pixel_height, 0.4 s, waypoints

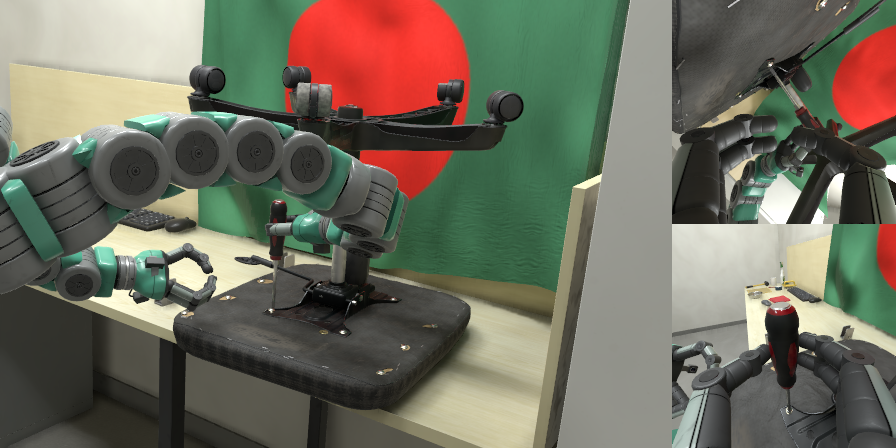R -79 348 1320, -63 23 74, 76 1 65, 25, tips 0 -21 144, 12 21 146, -12 21 145. L -193 435 1261, 89 13 44, -27 -63 73, 12, tips 0 15 129, 12 -14 130, -12 -14 130. Camera 591, 2 25 97, 100 -7 0

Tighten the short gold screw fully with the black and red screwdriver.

R279224245500495500485t500528487i500476490m500479492 L213275157500500500499t500500500i500501500m500500500
